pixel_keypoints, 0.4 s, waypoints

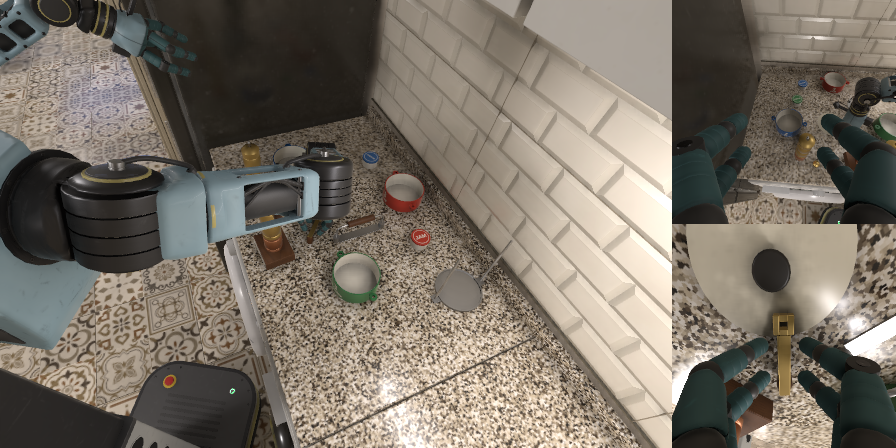R -60 3 982, -11 74 66, 95 27 -14, 28, tips 19 -22 131, 19 22 131, -19 22 131, -19 -22 131. L -334 -369 766, 69 8 72, 46 72 -52, 67, tips 19 42 131, 19 -42 131, -19 -42 131, -19 42 131. Base. Camera 813, 5 -61 -79

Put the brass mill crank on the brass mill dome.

R481450501471499501484503502t500505499i500496499m500496499r500504499 L285206499352262497342232502t500500500i500500500m500500500r500500500
